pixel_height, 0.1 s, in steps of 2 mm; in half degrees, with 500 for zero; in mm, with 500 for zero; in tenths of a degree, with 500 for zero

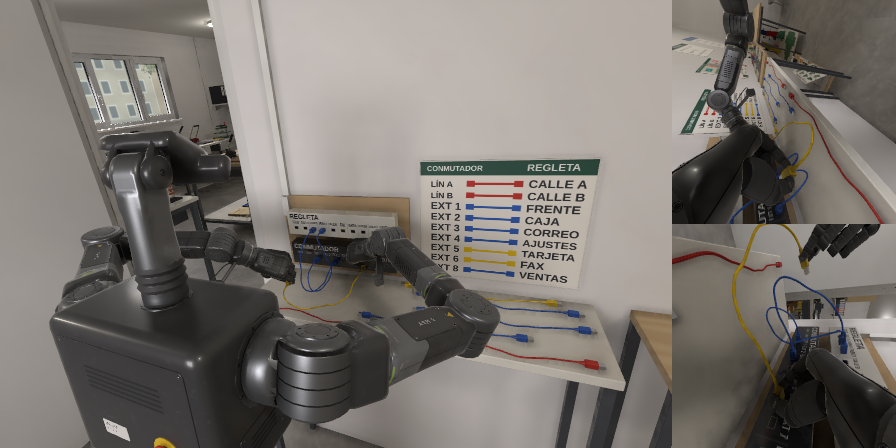R 37 518 962, 21 71 67, -95 -2 32, 4, tips 20 35 124, 16 63 126, 7 45 63, -10 43 56, -22 41 51. L -188 495 861, 25 77 59, -92 0 39, 4, tips 12 -32 124, 16 -56 125, 7 -45 65, -10 -43 58, -22 -41 53. Base. Camera 1456, -4 36 93, 99 10 0

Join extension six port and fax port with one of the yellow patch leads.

R363263469500500500504t497495501i499503500m500498504r500498503l500499503 L287280481500500500496t501492498i501508497m500500500r500500500l500500500
